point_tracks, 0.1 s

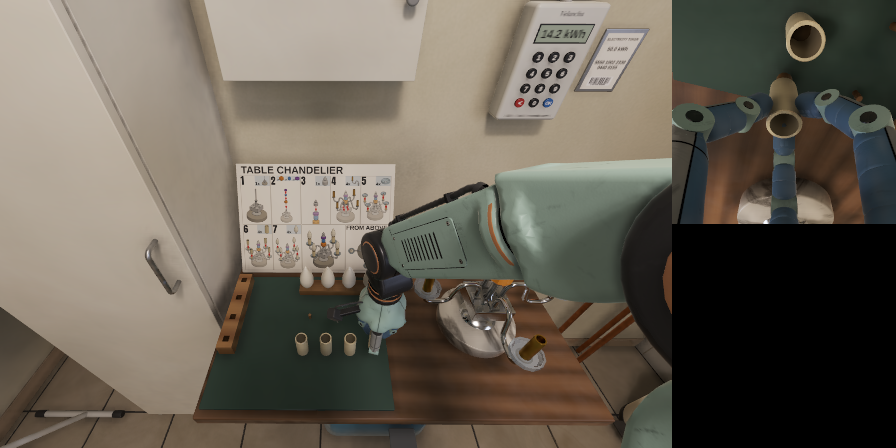R 83 230 586, 0 76 65, 26 -63 73, 19, tips 0 -18 146, 16 9 146, -15 9 146. Base. Head 0 41. Camera 636, 0 -75 -66
0: (381.6, 300.5, 0.507)
1: (373.6, 343.0, 0.571)
2: (376.6, 325.5, 0.600)
3: (0.000, -0.018, 0.146)
4: (0.016, 0.009, 0.146)
5: (-0.015, 0.009, 0.146)
base: (0.000, 0.000, 0.000)
head: (0.000, 0.716)

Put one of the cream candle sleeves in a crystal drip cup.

0: (394.1, 286.1, 0.476)
1: (384.8, 329.3, 0.546)
2: (386.4, 318.0, 0.564)
3: (0.000, -0.008, 0.141)
4: (0.001, 0.001, 0.139)
5: (0.000, 0.000, 0.139)
